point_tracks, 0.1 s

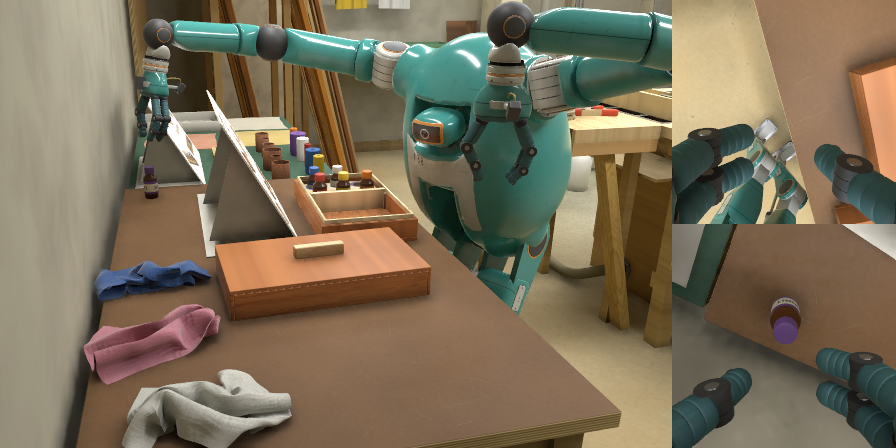R -458 -224 1589, -15 97 21, 70 26 -66, 39, tips 0 -29 146, 12 28 147, -12 28 147. L 266 -86 1080, -1 94 35, -100 -4 6, 37, tips 0 28 146, 12 -26 147, -12 -26 147. Base. Camera 502, 0 -94 -34
0: (152.9, 82.2, 1.564)
1: (142.2, 129.8, 1.609)
2: (154.6, 133.7, 1.569)
3: (0.000, -0.029, 0.146)
4: (0.012, 0.028, 0.147)
5: (-0.012, 0.028, 0.147)
10: (502.1, 99.0, 1.038)
11: (477.5, 170.9, 1.081)
12: (511.9, 171.9, 1.078)
13: (0.000, 0.028, 0.146)
14: (0.012, -0.026, 0.147)
15: (-0.012, -0.026, 0.147)
base: (0.000, 0.000, 0.000)

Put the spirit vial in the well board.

0: (152.7, 95.0, 1.573)
1: (142.0, 141.9, 1.618)
2: (154.3, 146.1, 1.579)
4: (0.012, 0.027, 0.147)
10: (502.0, 99.3, 1.038)
11: (477.3, 171.2, 1.081)
12: (511.9, 172.2, 1.078)
14: (0.012, -0.026, 0.146)
